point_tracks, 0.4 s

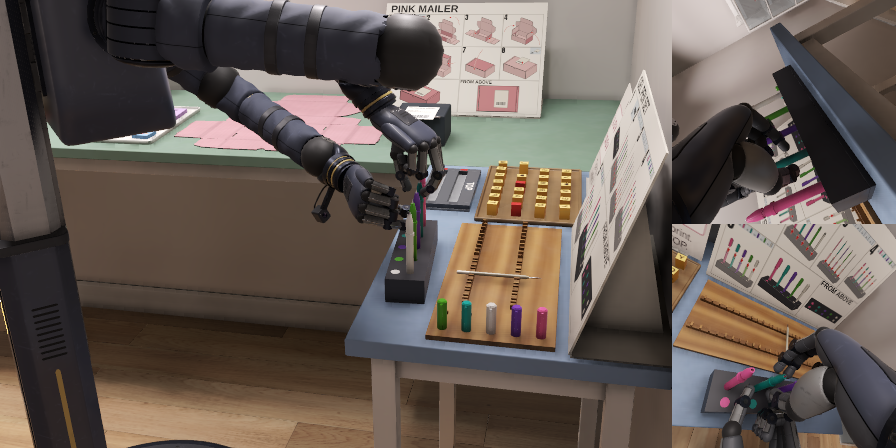R 132 -63 1360, 5 92 39, 85 17 -51, 20, tips 14 29 124, 23 64 125, 6 64 125, -10 40 66, -21 39 60. L 124 -7 1387, 94 30 -16, 28 -40 88, 9, tips 15 -30 125, 15 -64 125, 7 -43 73, -10 -40 66, -22 -39 59. Base. Camera 615, -5 -92 -39
0: (414.7, 112.7, 1.313)
1: (405.2, 182.6, 1.370)
2: (427.0, 186.1, 1.350)
3: (0.014, 0.029, 0.124)
4: (0.023, 0.064, 0.125)
5: (0.006, 0.064, 0.125)
6: (-0.010, 0.040, 0.066)
7: (-0.021, 0.039, 0.060)
10: (341.9, 197.4, 1.406)
11: (411.8, 215.5, 1.399)
12: (408.3, 222.3, 1.374)
13: (0.015, -0.030, 0.125)
14: (0.015, -0.064, 0.125)
15: (0.007, -0.043, 0.073)
16: (-0.010, -0.040, 0.066)
17: (-0.022, -0.039, 0.059)
base: (0.000, 0.000, 0.000)

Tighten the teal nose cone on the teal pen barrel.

3: (0.015, 0.030, 0.124)
7: (-0.021, 0.039, 0.059)
10: (338.4, 196.3, 1.406)
11: (408.2, 214.4, 1.399)
12: (404.7, 221.2, 1.374)
15: (0.006, -0.043, 0.073)
16: (-0.010, -0.040, 0.065)
17: (-0.021, -0.040, 0.059)
